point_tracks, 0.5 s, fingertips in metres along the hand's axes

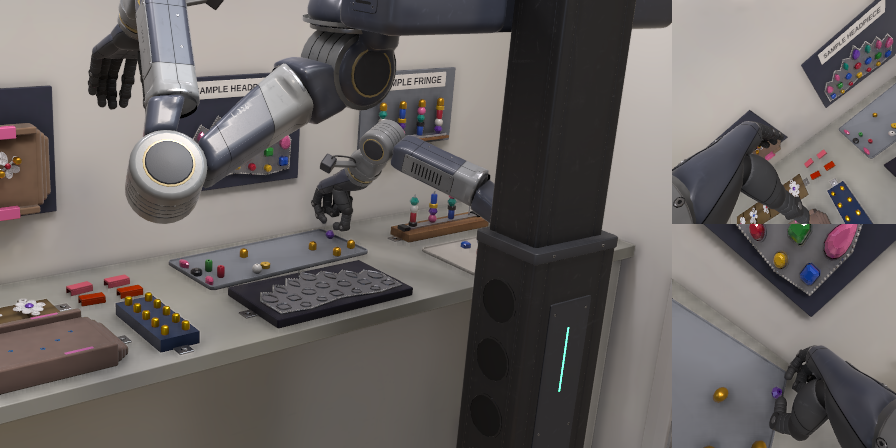R -11 8 1865, -8 93 34, -59 -33 74, 15, tips 17 26 107, 18 68 108, 7 43 75, -9 40 66, -21 39 60. L -300 -174 1392, -5 95 31, 57 28 -77, 96, tips 15 12 123, 21 -106 124, 4 -106 125, -13 -107 122, -28 -104 102. Base. Camera 1434, 6 -95 -31
0: (334.6, 169.6, 1.824)
1: (334.7, 229.8, 1.852)
2: (324.4, 224.1, 1.878)
3 thumb: (0.017, 0.026, 0.107)
4 index: (0.018, 0.068, 0.108)
5 middle: (0.007, 0.043, 0.075)
6 ring: (-0.009, 0.040, 0.066)
7 little: (-0.021, 0.039, 0.060)
10: (132.5, 24.7, 1.355)
11: (149.8, 113.9, 1.347)
12: (118.7, 99.4, 1.437)
13 thumb: (0.015, 0.012, 0.123)
14 index: (0.021, -0.106, 0.124)
15 middle: (0.004, -0.106, 0.125)
16 ring: (-0.013, -0.107, 0.122)
17 little: (-0.028, -0.104, 0.102)
base: (0.000, 0.000, 0.000)

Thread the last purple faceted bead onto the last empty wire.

0: (334.9, 176.2, 1.829)
1: (334.8, 236.2, 1.858)
2: (324.6, 230.3, 1.883)
6 ring: (-0.009, 0.041, 0.066)
10: (132.3, 24.8, 1.355)
11: (149.5, 114.1, 1.347)
12: (118.4, 99.5, 1.437)
